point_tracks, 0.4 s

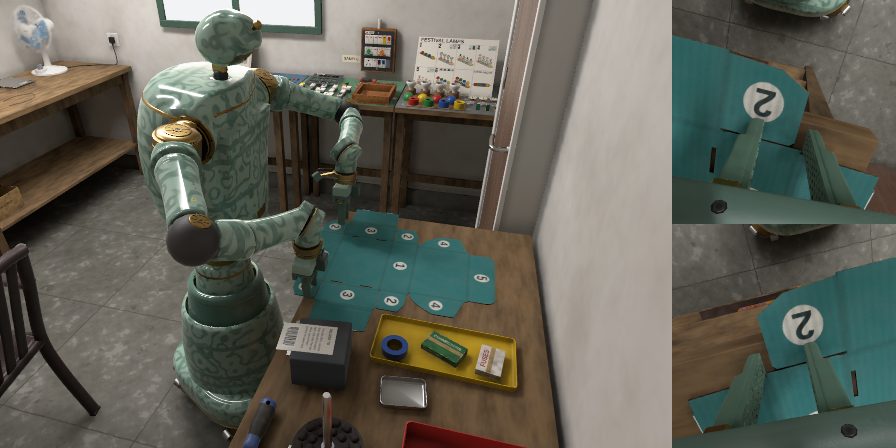R -64 158 1196, 1 79 62, 26 -60 76, 36. L 23 -19 1477, -3 89 45, 26 -43 87, 36. Base. Camera 794, 0 -85 -53
0: (307.0, 250.1, 1.122)
1: (305.9, 294.2, 1.175)
2: (312.7, 278.7, 1.217)
10: (344.0, 180.4, 1.424)
11: (344.6, 213.1, 1.501)
12: (340.2, 220.6, 1.453)
base: (0.000, 0.000, 0.000)

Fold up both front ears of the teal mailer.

0: (306.9, 254.4, 1.129)
1: (305.9, 298.1, 1.182)
2: (312.6, 282.6, 1.224)
10: (343.8, 184.3, 1.430)
11: (344.5, 216.7, 1.508)
12: (340.2, 224.2, 1.459)
